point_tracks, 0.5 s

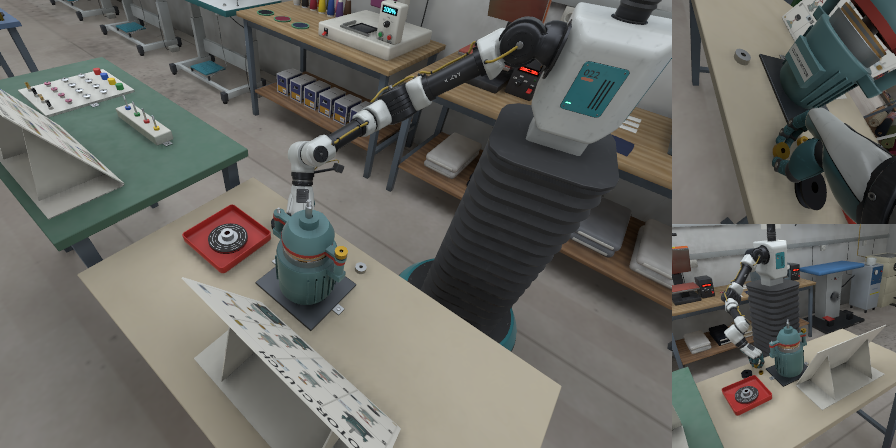R -90 15 1030, -9 69 72, 3 72 -69, 19, tips 15 29 124, 23 63 125, 6 64 125, -10 41 57, -22 41 51. Base. Camera 770, 8 -70 -71
0: (306.2, 198.4, 0.944)
1: (305.3, 223.4, 1.044)
2: (305.0, 233.0, 1.017)
3: (0.015, 0.029, 0.124)
4: (0.023, 0.063, 0.125)
5: (0.006, 0.064, 0.125)
6: (-0.010, 0.041, 0.057)
7: (-0.022, 0.041, 0.051)
base: (0.000, 0.000, 0.000)

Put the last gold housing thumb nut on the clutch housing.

0: (305.5, 181.4, 0.898)
1: (304.8, 210.9, 0.993)
2: (304.2, 217.0, 0.975)
3: (0.015, 0.043, 0.120)
4: (0.022, 0.056, 0.123)
5: (0.006, 0.057, 0.122)
6: (-0.010, 0.043, 0.056)
7: (-0.021, 0.041, 0.051)
